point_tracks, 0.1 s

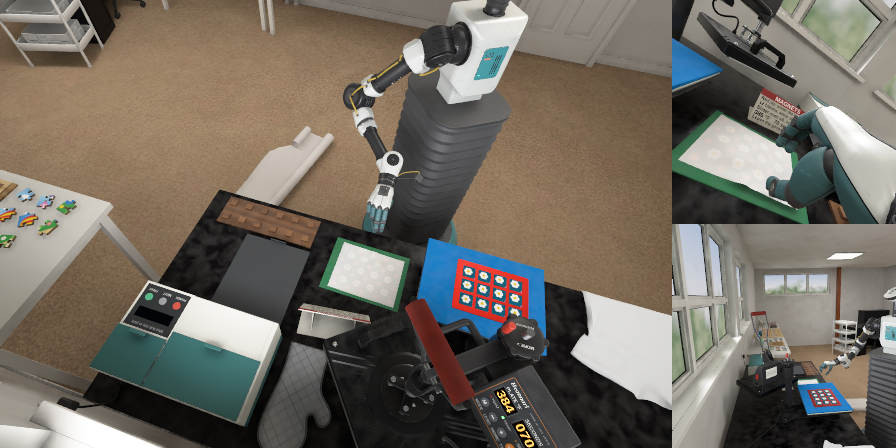R 155 4 1219, -13 89 43, -30 38 -87, 38, tips 15 20 124, 23 73 125, 6 74 125, -10 41 66, -22 39 59. Base. Camera 1124, 4 -56 -83
0: (386.0, 192.2, 1.167)
1: (381.1, 221.0, 1.244)
2: (377.9, 227.4, 1.194)
3: (0.015, 0.020, 0.124)
4: (0.023, 0.073, 0.125)
5: (0.006, 0.074, 0.125)
6: (-0.010, 0.041, 0.066)
7: (-0.022, 0.039, 0.059)
base: (0.000, 0.000, 0.000)

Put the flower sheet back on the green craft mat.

0: (389.7, 186.5, 1.129)
1: (383.0, 213.5, 1.219)
2: (379.7, 222.4, 1.164)
3: (0.015, 0.017, 0.124)
4: (0.023, 0.078, 0.125)
5: (0.006, 0.077, 0.125)
7: (-0.021, 0.039, 0.059)
